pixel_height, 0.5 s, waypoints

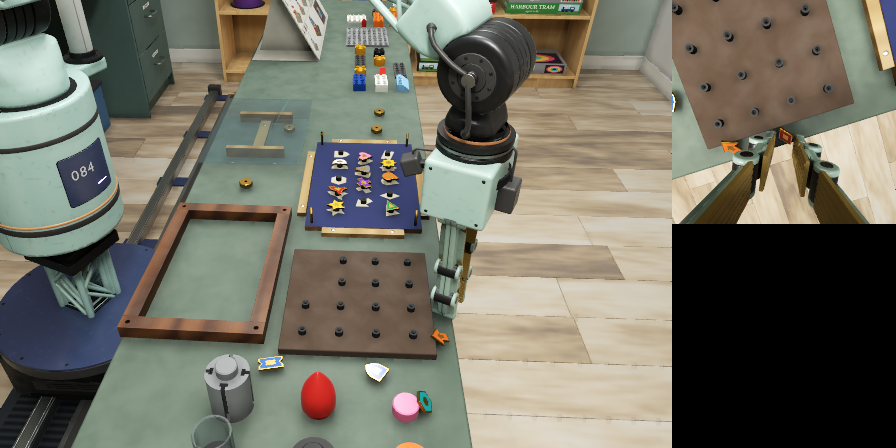R 163 565 593, 0 100 0, 48 0 88, 26. Base. Camera 589, 0 60 80, 100 0 0

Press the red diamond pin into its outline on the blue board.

R449293025500500500488 B500500500
